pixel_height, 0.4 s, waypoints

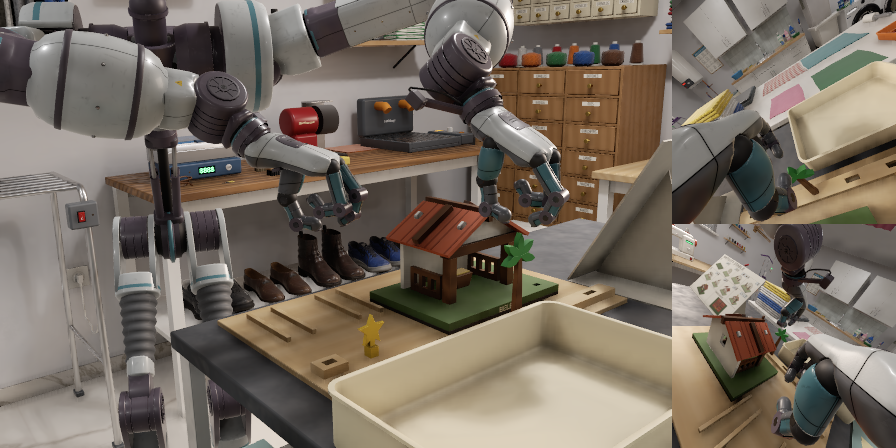R -17 246 954, 25 97 -2, 88 -23 -42, 14, tips 24 34 133, 26 83 135, 9 54 93. L 254 230 886, 5 100 -5, -70 7 71, 15, tips 24 -33 133, 26 -83 135, 9 -55 92. Camera 396, -1 24 97, 100 3 0

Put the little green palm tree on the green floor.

R314240133491489501501t500500500i501499500m500500499 L520224166500500500501t500500500i499500500m500500500
